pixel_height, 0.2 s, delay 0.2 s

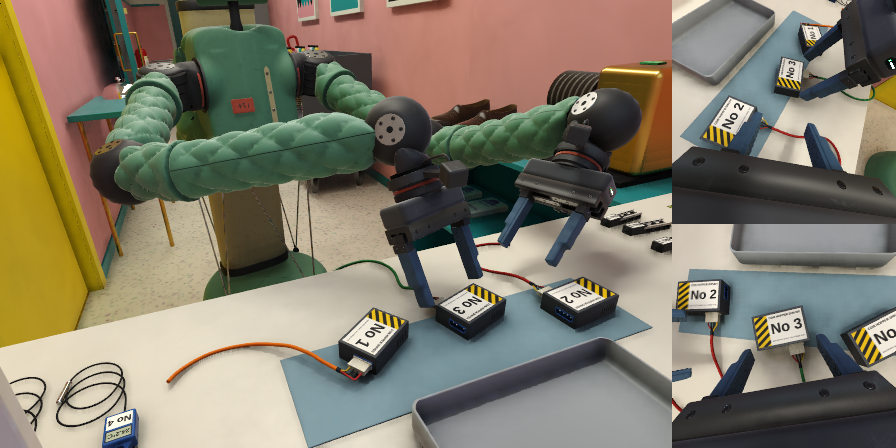R 132 304 454, 29 88 -38, -80 0 -61, 87. L 250 281 500, -57 71 -42, -59 0 80, 60. Camera 343, -2 42 91, 100 5 0

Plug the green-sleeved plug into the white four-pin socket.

R438278044512500509460 L521250060
